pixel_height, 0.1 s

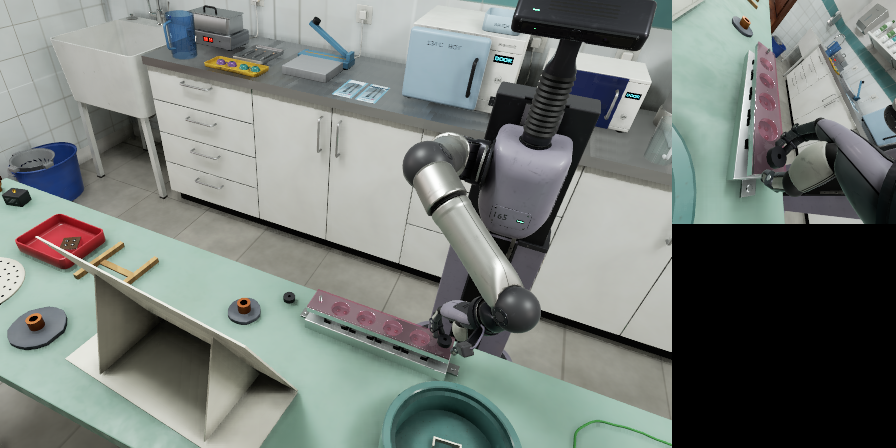R 245 686 549, 0 100 -1, -46 1 89, 32, tips 13 17 104, 20 61 105, 5 61 105, -8 34 53. Base. Camera 765, 3 61 79, 100 -5 0

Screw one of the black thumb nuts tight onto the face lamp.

R445339079501424501501t500501500i500500500m500500500r500500502 B500500500
